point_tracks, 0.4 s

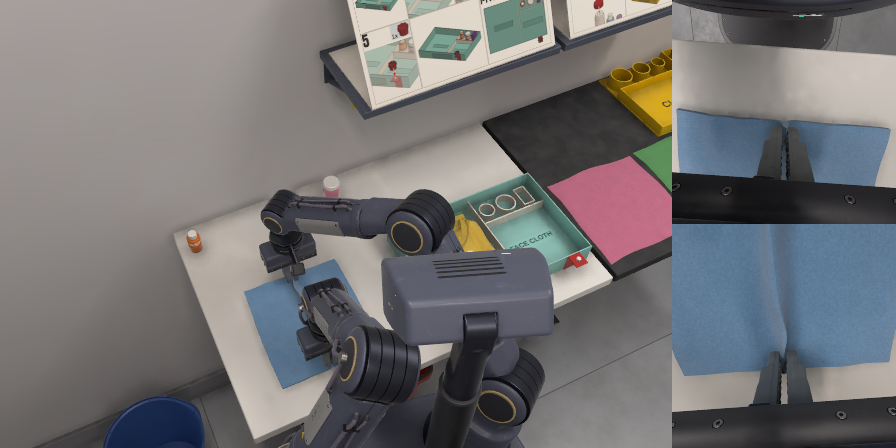R -98 114 1506, 2 62 79, -92 33 -23, 5. L -13 272 1379, 3 62 79, -92 33 -23, 4. Base. Camera 1274, -2 -62 -79
0: (286.1, 242.5, 1.412)
1: (295.8, 272.7, 1.509)
2: (285.1, 276.7, 1.503)
10: (326.3, 328.0, 1.285)
11: (322.9, 359.6, 1.377)
12: (333.9, 355.1, 1.382)
base: (0.000, 0.000, 0.000)

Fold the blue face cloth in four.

0: (281.7, 228.4, 1.380)
1: (292.2, 260.2, 1.478)
2: (280.6, 264.5, 1.471)
10: (323.6, 314.4, 1.254)
11: (320.4, 347.6, 1.346)
12: (331.5, 343.1, 1.352)
